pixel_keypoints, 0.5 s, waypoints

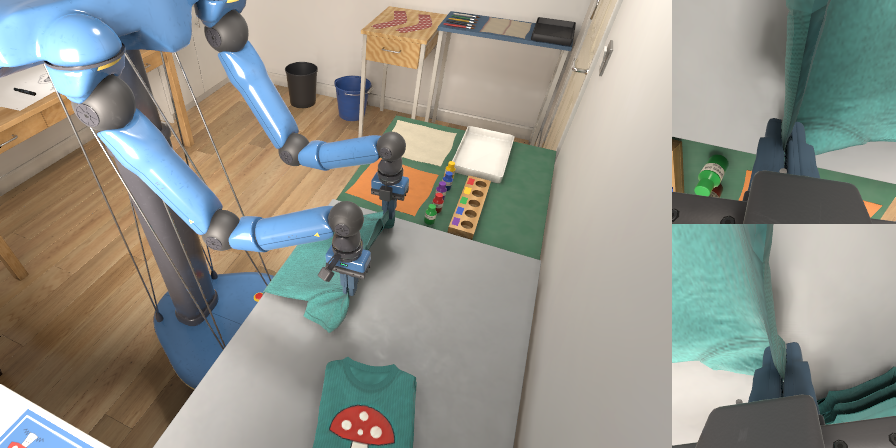R 34 156 1074, 6 75 66, 92 22 -33, 6. L 155 -33 1278, 6 75 66, -92 -23 33, 7. Base. Camera 958, 1 -73 -68

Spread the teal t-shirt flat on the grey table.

R511542500509591499517594501 L553432500548480499555482501 B561501501
